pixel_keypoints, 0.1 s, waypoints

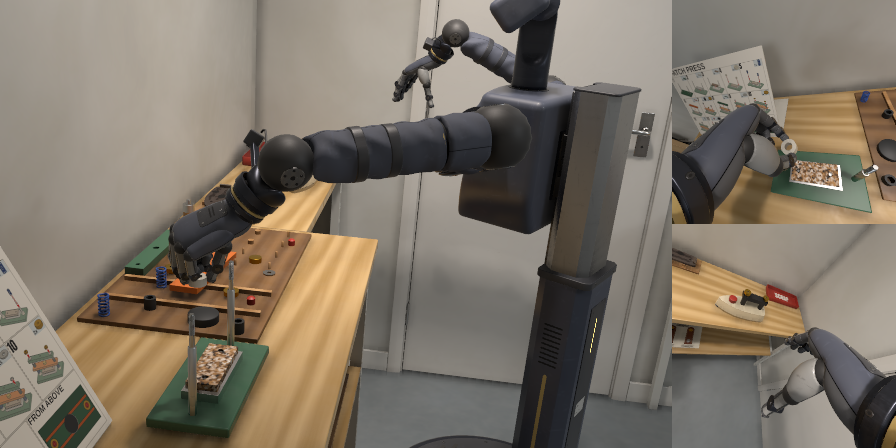R 219 -350 2043, -6 94 33, -77 -25 58, 96, tips 15 -12 123, 21 106 124, 4 106 125, -13 107 122, -28 104 102. L -197 72 1015, -16 79 60, 95 -6 32, 11, tips 15 -27 124, 15 -62 126, 7 -44 68, -10 -41 61, -22 -40 54. Base. Camera 621, 6 -94 -33

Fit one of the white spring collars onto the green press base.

R580251500593320500559310500 L364495443364600444349603446t501494499i500505499m500500500r500501500l500500500 B500500500
